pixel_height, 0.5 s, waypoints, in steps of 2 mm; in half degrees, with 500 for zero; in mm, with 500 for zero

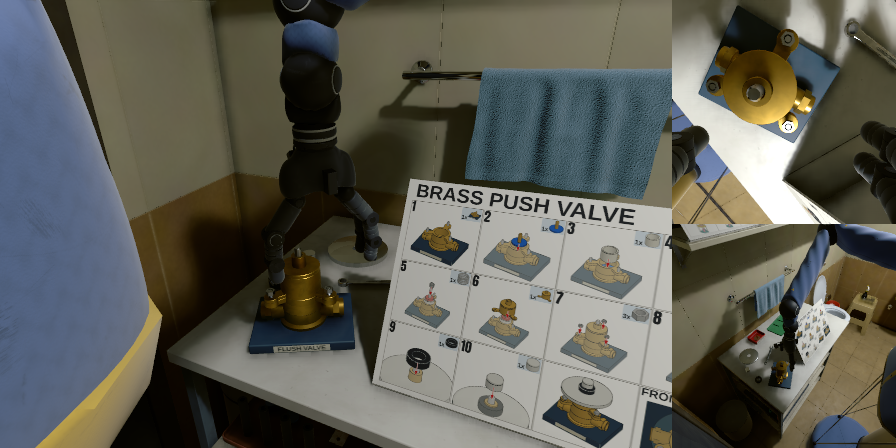R -34 327 590, 0 100 2, 89 -1 45, 130, tips 0 -77 176, 15 76 178, -15 75 178. Camera 1276, -2 42 91, 100 4 0

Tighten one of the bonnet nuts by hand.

R314236491498496500501t500500500i500499500m500500500
